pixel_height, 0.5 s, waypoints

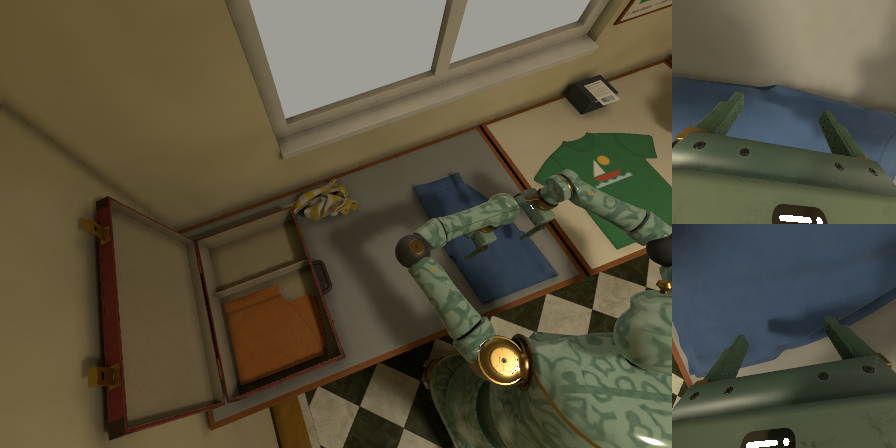R 530 1042 454, -28 95 -11, -35 1 94, 102. L 338 1038 386, -32 94 -12, -34 0 94, 102. Base. Camera 1110, -7 91 41, 100 7 0

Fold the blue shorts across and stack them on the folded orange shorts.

R509225047 L457244049 B500500500
